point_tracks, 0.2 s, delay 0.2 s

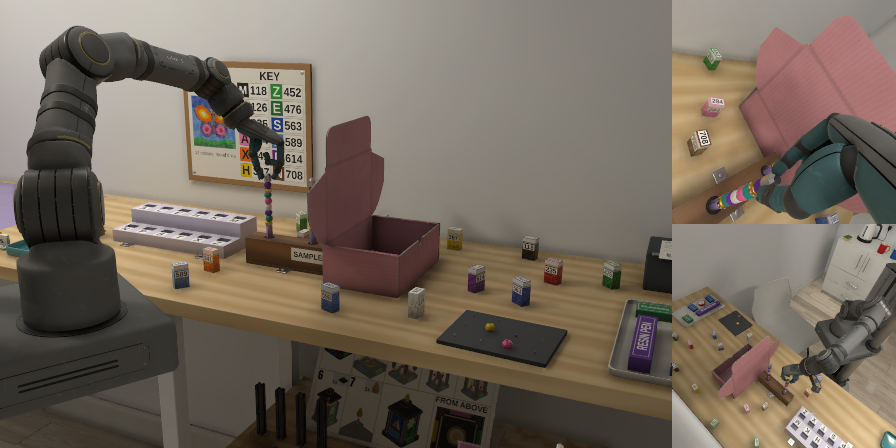R -134 -99 1457, 0 96 28, 100 1 -5, 7, tips 14 24 105, 13 50 105, 6 37 59. Base. Camera 498, -1 -96 -28
0: (265.9, 112.7, 1.423)
1: (260.9, 173.1, 1.458)
2: (274.4, 173.2, 1.457)
3: (0.014, 0.024, 0.105)
4: (0.013, 0.050, 0.105)
5: (0.006, 0.037, 0.059)
base: (0.000, 0.000, 0.000)

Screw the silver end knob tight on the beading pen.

0: (265.8, 112.6, 1.423)
1: (261.5, 173.0, 1.458)
2: (273.4, 173.2, 1.457)
3: (0.001, 0.027, 0.105)
4: (0.025, 0.048, 0.105)
